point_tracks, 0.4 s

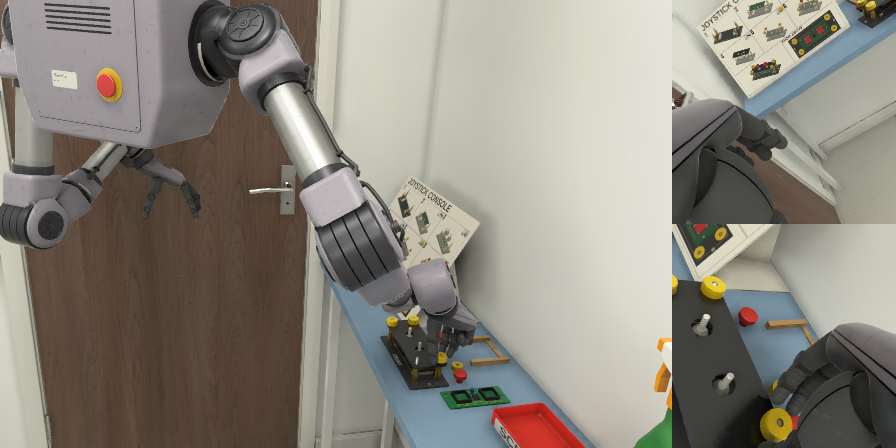R 210 260 1144, -7 94 33, 64 -21 74, 30, tips 15 24 125, 22 69 126, 5 69 125, -11 40 65, -27 38 59. L -400 -25 1379, -6 94 34, -94 7 -34, 96, tips 15 12 123, 26 -105 124, 5 -106 125, -16 -106 122, -40 -102 103. Base. Camera 1484, 6 -94 -34
0: (447.5, 298.6, 1.105)
1: (433.1, 357.1, 1.125)
2: (445.6, 347.7, 1.162)
3: (0.015, 0.024, 0.125)
4: (0.022, 0.069, 0.126)
5: (0.005, 0.069, 0.125)
6: (-0.011, 0.040, 0.065)
7: (-0.027, 0.038, 0.059)
10: (167.7, 164.1, 1.339)
11: (144.6, 213.9, 1.359)
12: (194.3, 211.1, 1.399)
13: (0.015, 0.012, 0.123)
14: (0.026, -0.105, 0.124)
15: (0.005, -0.106, 0.125)
16: (-0.016, -0.106, 0.122)
17: (-0.040, -0.102, 0.103)
base: (0.000, 0.000, 0.000)

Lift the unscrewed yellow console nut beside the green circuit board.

0: (447.5, 298.6, 1.106)
1: (427.5, 351.7, 1.144)
2: (451.8, 352.3, 1.148)
4: (0.022, 0.069, 0.125)
5: (0.005, 0.068, 0.125)
6: (-0.011, 0.040, 0.066)
10: (167.6, 164.1, 1.339)
11: (144.5, 213.9, 1.359)
12: (194.2, 211.1, 1.399)
